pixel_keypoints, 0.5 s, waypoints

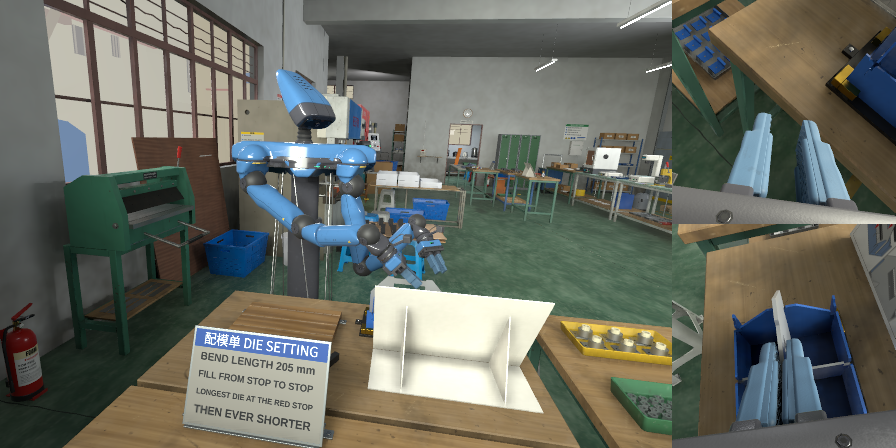R 266 193 1247, 71 70 3, -17 21 -96, 7. L 405 178 1476, 30 82 -49, -90 6 -44, 23. Base. Camera 1484, 4 -97 -22

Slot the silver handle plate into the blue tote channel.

R553554503578591499578593507 L590528500 B500500500
